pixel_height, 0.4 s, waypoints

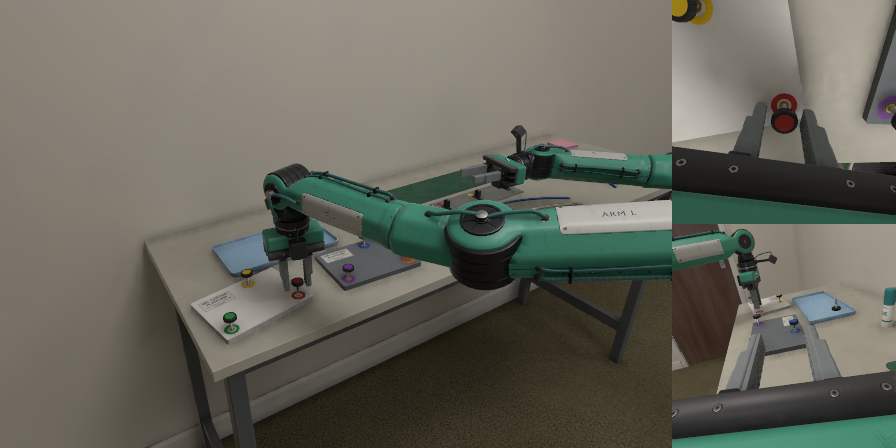R 320 444 1102, -93 0 -37, -37 -1 93, 40. L -93 545 807, 1 100 1, 94 -1 34, 34. Camera 590, -1 46 89, 100 3 0

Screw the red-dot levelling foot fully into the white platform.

R470175147 L296281045500493500490
